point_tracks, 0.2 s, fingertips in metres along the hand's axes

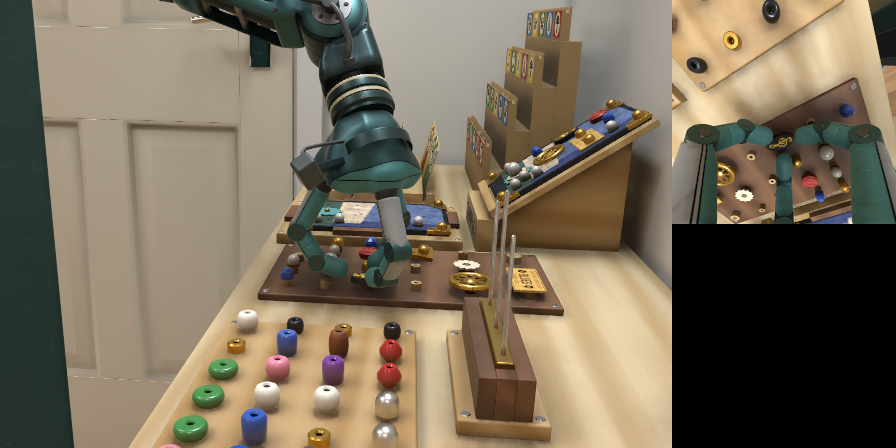R 26 53 691, -2 96 27, -42 -25 87, 29, tips 0 -23 136, 19 11 136, -20 11 136. Base. Camera 248, 2 -96 -27
0: (365.6, 154.6, 0.658)
1: (374.0, 286.0, 0.669)
2: (351.0, 269.9, 0.712)
3 thumb: (0.000, -0.023, 0.136)
4 index: (0.019, 0.011, 0.136)
5 middle: (-0.020, 0.011, 0.136)
base: (0.000, 0.000, 0.000)

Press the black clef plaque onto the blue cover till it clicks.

0: (365.8, 160.4, 0.659)
1: (374.5, 291.5, 0.671)
2: (351.5, 275.1, 0.713)
3 thumb: (0.000, -0.022, 0.136)
4 index: (0.020, 0.011, 0.136)
